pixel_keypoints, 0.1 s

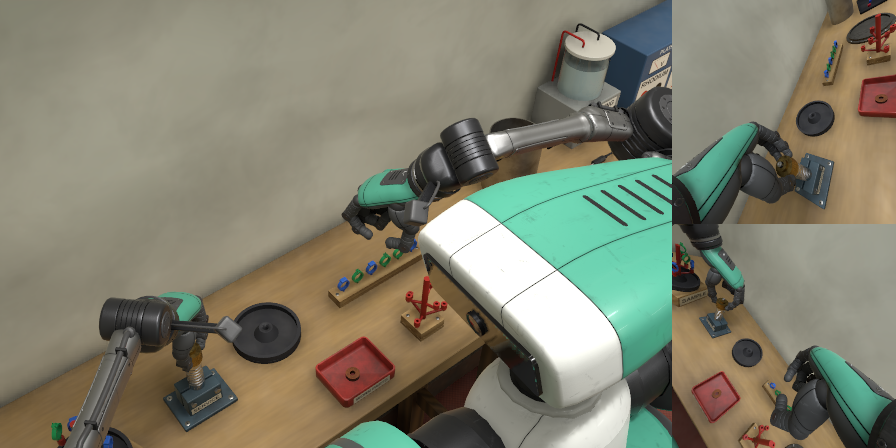R 61 27 1101, 1 71 70, -86 -35 36, 10, tips 18 29 106, 17 65 108, 6 44 75, -10 40 66, -21 39 59. L -203 179 1103, 0 72 70, -9 69 -72, 22, tips 13 -29 124, 24 -65 125, 5 -66 125, -10 -41 57, -21 -41 52. Base. Camera 1020, -1 -72 -70

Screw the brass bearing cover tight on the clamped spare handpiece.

R547430500551532500535522499t500500500i500500500m500500500r500500500l500499499 L343606500350700506361680495t503478493i498512497m500512495r499499499l500500500 B500500500
